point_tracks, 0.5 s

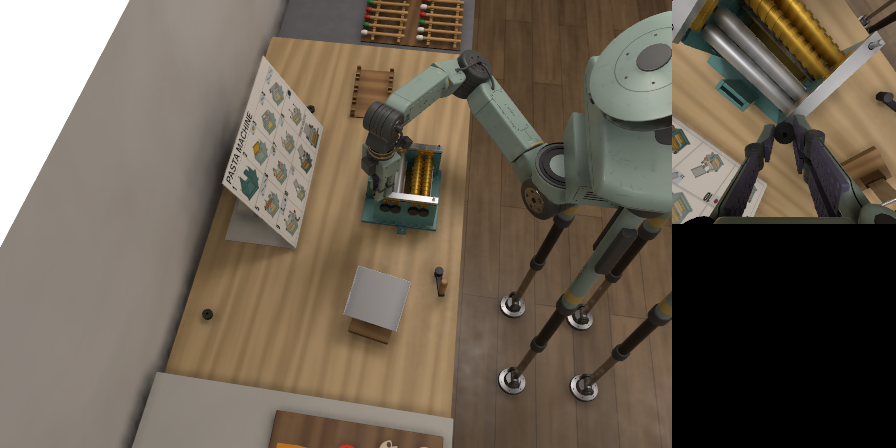R 108 -90 1519, 2 53 85, 57 69 -45, 23. Base. Camera 1387, -2 -53 -85
0: (380.1, 156.7, 1.417)
1: (373.0, 181.0, 1.529)
2: (383.3, 192.5, 1.509)
base: (0.000, 0.000, 0.000)

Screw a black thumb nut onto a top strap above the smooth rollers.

0: (380.2, 156.7, 1.417)
1: (379.6, 183.7, 1.524)
2: (376.7, 189.8, 1.514)
